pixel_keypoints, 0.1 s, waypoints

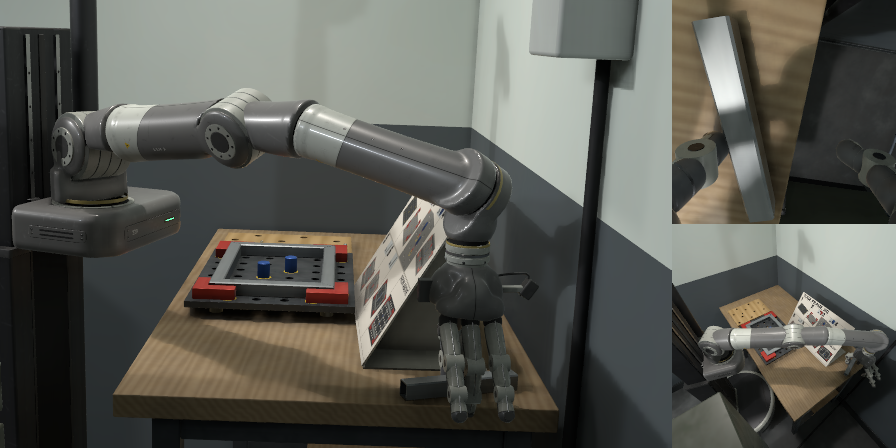R 171 223 1255, -3 98 21, 11 21 -97, 90, tips 0 -58 176, 30 125 157, 0 55 178, -30 125 157. Base. Camera 483, 4 -98 -21

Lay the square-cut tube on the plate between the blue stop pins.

R623608510610711506626751515t500500499i500500500m500488500r500499500 B500500500
